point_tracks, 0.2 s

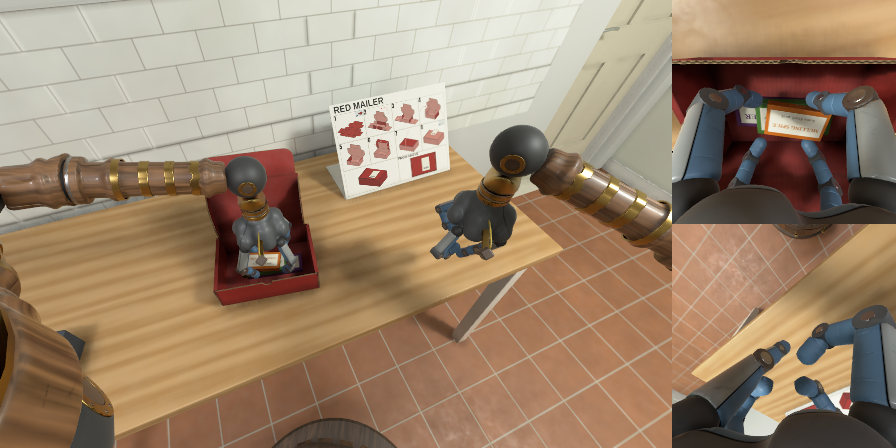R 291 62 710, 0 63 77, -48 -68 55, 15, tips 0 0 179, 34 0 132, -1 34 132, -34 0 132. L -179 91 821, 0 65 76, -55 64 -55, 90, tips 0 55 179, 54 0 179, 0 -54 179, -55 0 179. Base. Camera 733, 0 -65 -76
0: (479.4, 216.2, 0.617)
1: (465.6, 255.3, 0.700)
2: (455.0, 244.4, 0.719)
3: (0.000, 0.000, 0.179)
4: (0.034, 0.000, 0.132)
5: (-0.001, 0.034, 0.132)
6: (-0.034, 0.000, 0.132)
10: (260.1, 228.3, 0.730)
11: (254.4, 271.7, 0.791)
12: (281.6, 243.2, 0.851)
13: (0.000, 0.055, 0.179)
14: (0.054, 0.000, 0.179)
15: (0.000, -0.054, 0.179)
16: (-0.055, 0.000, 0.179)
base: (0.000, 0.000, 0.000)

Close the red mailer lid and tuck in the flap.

0: (479.3, 216.1, 0.617)
1: (465.6, 255.3, 0.700)
2: (454.9, 244.3, 0.720)
3: (0.000, -0.001, 0.179)
5: (0.000, 0.034, 0.132)
10: (260.0, 228.5, 0.729)
11: (254.2, 272.0, 0.790)
12: (281.5, 243.4, 0.850)
14: (0.054, 0.000, 0.178)
